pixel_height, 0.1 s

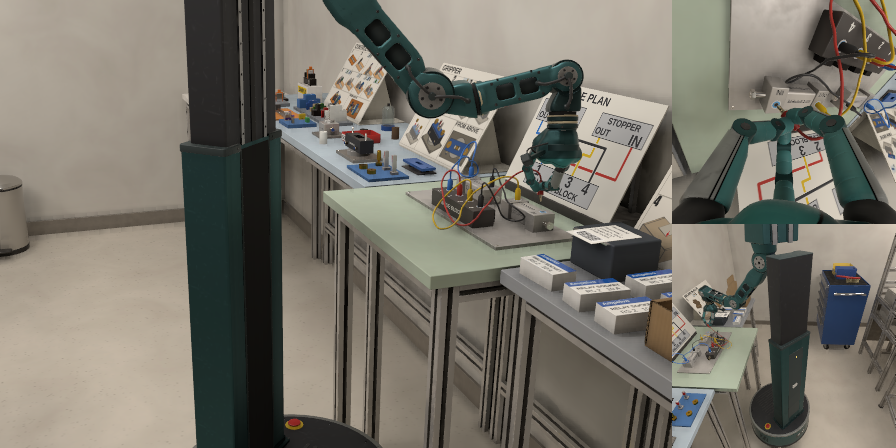R 444 426 1570, -5 88 47, -9 -47 88, 2, tips 0 4 145, 10 6 152, -11 6 151. Base. Camera 535, 0 31 95, 100 -1 0

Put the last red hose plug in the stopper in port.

R545191099526503502534t500516487i464479465m536479467 B500500500
